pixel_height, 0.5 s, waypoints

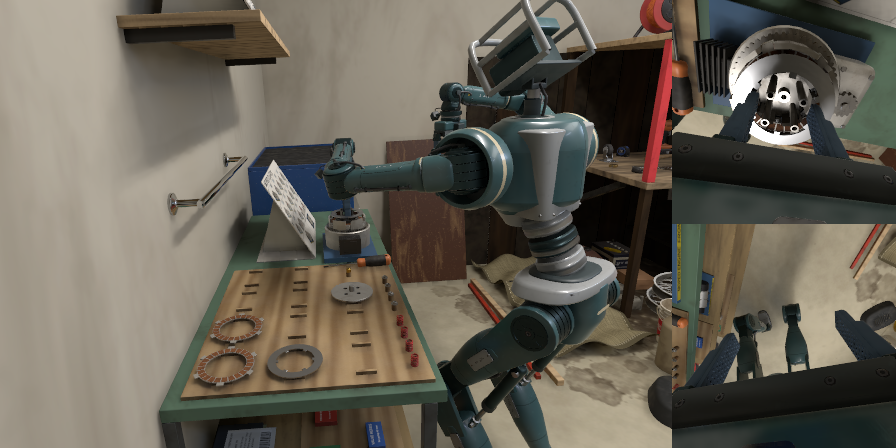R 368 249 1454, 0 100 0, 79 0 62, 110. L 17 401 1393, 0 100 -1, -5 1 100, 56. Base. Camera 536, -1 30 95, 100 5 0

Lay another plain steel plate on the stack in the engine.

R448156287 L346213125500500500503 B500500500
